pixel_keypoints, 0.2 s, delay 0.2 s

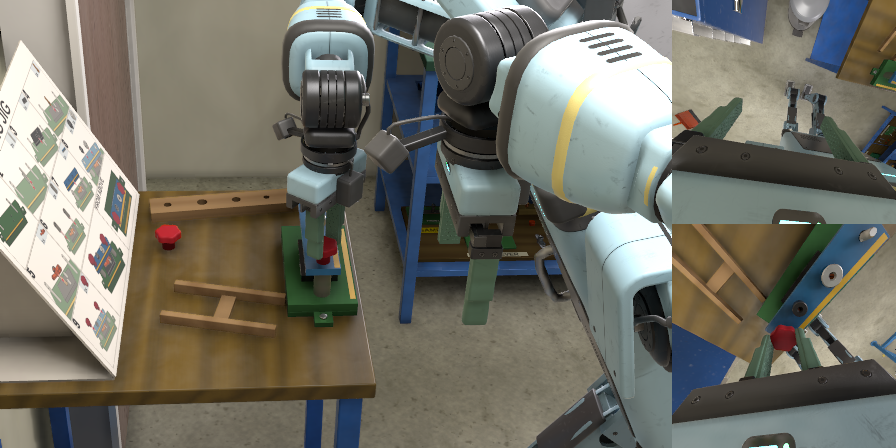R -15 23 1350, -4 83 55, 56 -44 70, 32. L 113 40 922, -5 83 56, -9 -56 83, 110. Base. Camera 876, 5 -83 -56

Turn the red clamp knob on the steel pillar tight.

R491406499481528509492519491 L640391500 B500500500
